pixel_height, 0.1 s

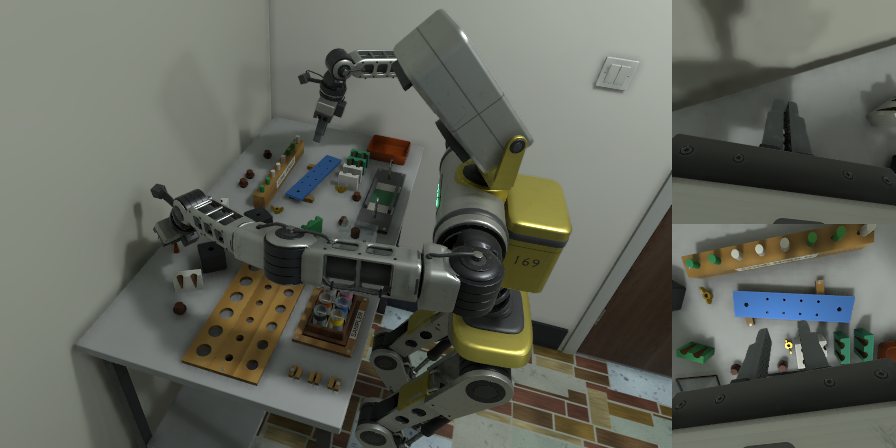R -3 661 1181, -20 98 4, 22 0 98, 32. L -339 786 861, -41 81 43, 72 0 69, 4. Base. Camera 833, 4 64 77, 100 -6 0

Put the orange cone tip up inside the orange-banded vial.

L173235054500501500502 B500500500
